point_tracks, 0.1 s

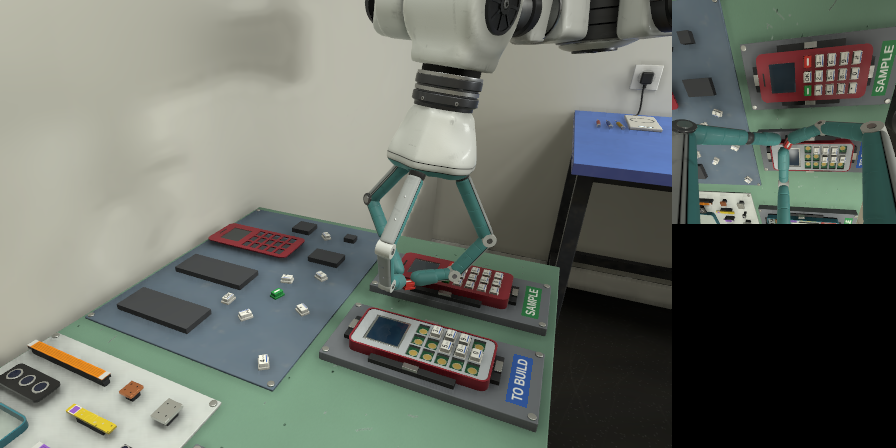R 68 80 483, -15 93 34, 50 37 -78, 12, tips 0 -11 167, 11 6 167, -12 6 168. Base. Camera 1105, -1 -90 -43
0: (422.5, 191.5, 0.442)
1: (389.7, 290.3, 0.496)
2: (407.8, 305.3, 0.471)
3: (0.000, -0.011, 0.167)
4: (0.011, 0.006, 0.167)
5: (-0.012, 0.006, 0.168)
base: (0.000, 0.000, 0.000)

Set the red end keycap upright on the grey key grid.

0: (441.5, 209.7, 0.412)
1: (394.7, 314.9, 0.458)
2: (421.4, 327.8, 0.445)
4: (0.010, 0.006, 0.166)
5: (-0.010, 0.006, 0.167)
